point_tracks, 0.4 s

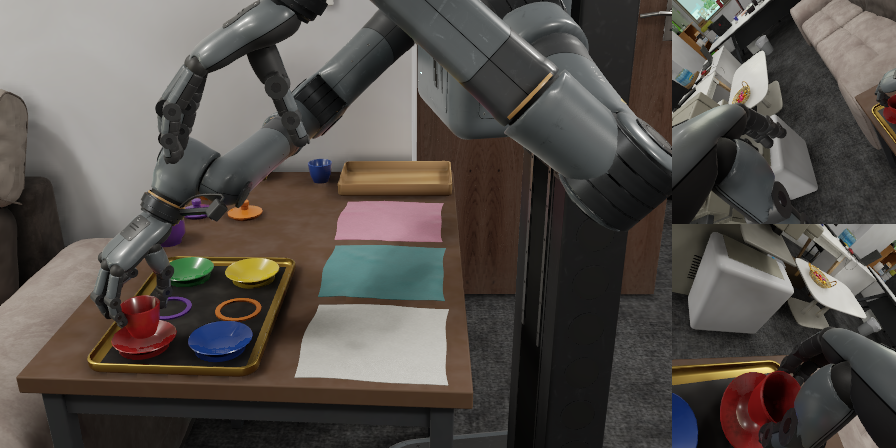R -286 121 1083, 0 90 43, -78 27 -56, 48, tips 17 13 123, 26 78 125, 6 77 125, -13 42 57. L -95 -84 725, 4 92 38, 100 -7 7, 96, tips 17 13 122, 29 -106 123, 6 -107 125, -18 -107 121. Base. Camera 584, -4 -92 -38
0: (128.3, 232.1, 1.031)
1: (159.4, 298.6, 1.102)
2: (116.0, 314.0, 1.064)
3: (0.017, 0.013, 0.123)
4: (0.026, 0.078, 0.125)
5: (0.006, 0.077, 0.125)
6: (-0.013, 0.042, 0.057)
10: (225.1, 9.7, 0.679)
11: (296.6, 133.1, 0.729)
12: (176.9, 140.8, 0.721)
13: (0.017, 0.013, 0.122)
14: (0.029, -0.106, 0.123)
15: (0.006, -0.107, 0.125)
16: (-0.018, -0.107, 0.121)
base: (0.000, 0.000, 0.000)

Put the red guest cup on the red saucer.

0: (128.9, 233.2, 1.033)
1: (155.4, 301.3, 1.099)
2: (121.3, 313.3, 1.069)
3: (0.018, 0.023, 0.123)
4: (0.026, 0.073, 0.125)
5: (0.006, 0.070, 0.124)
6: (-0.013, 0.041, 0.057)
10: (225.4, 9.8, 0.679)
11: (296.8, 133.4, 0.729)
12: (177.2, 141.0, 0.721)
